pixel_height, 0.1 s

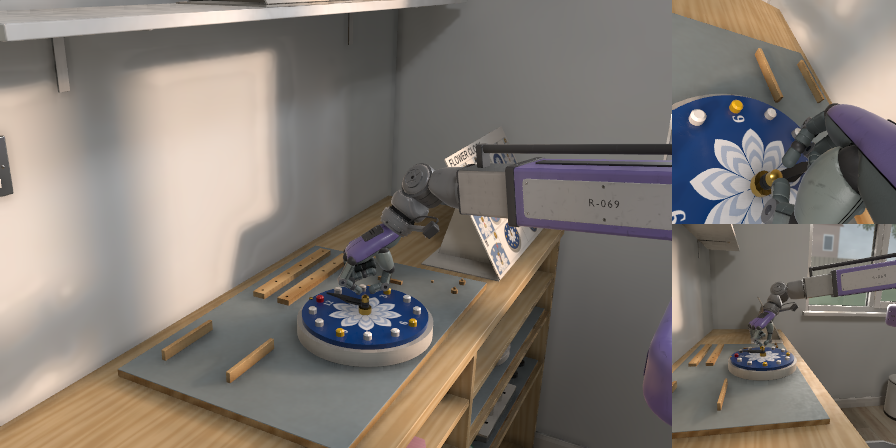R 59 558 1152, 0 100 0, -98 0 -20, 0, tips 18 34 105, 20 61 104, 7 33 74, -8 29 67, -18 30 59. Base. Camera 650, 0 34 94, 100 -1 0

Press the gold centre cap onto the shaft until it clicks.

R364280119500500500510t500493501i498507501m500503509r499501504l500501505 B500500500
